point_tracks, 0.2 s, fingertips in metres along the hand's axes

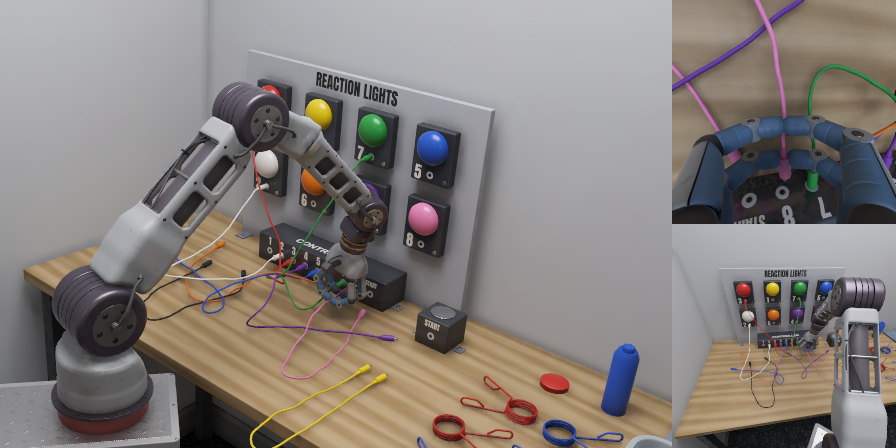R -3 174 1806, -26 82 51, -76 -50 42, 0, tips 18 -6 129, 18 6 129, -18 11 128, -18 -11 128. Base. Camera 893, 8 -92 -39
0: (347.8, 257.0, 1.745)
1: (337.0, 301.5, 1.802)
2: (330.4, 296.8, 1.810)
3 thumb: (0.018, -0.006, 0.129)
4 index: (0.018, 0.006, 0.129)
5 middle: (-0.018, 0.011, 0.128)
6 ring: (-0.018, -0.011, 0.128)
base: (0.000, 0.000, 0.000)

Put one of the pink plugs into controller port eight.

0: (349.8, 259.8, 1.749)
1: (337.9, 303.0, 1.809)
2: (331.5, 297.9, 1.817)
3 thumb: (0.018, 0.014, 0.113)
4 index: (0.018, -0.023, 0.103)
5 middle: (-0.018, -0.018, 0.106)
6 ring: (-0.018, 0.018, 0.106)
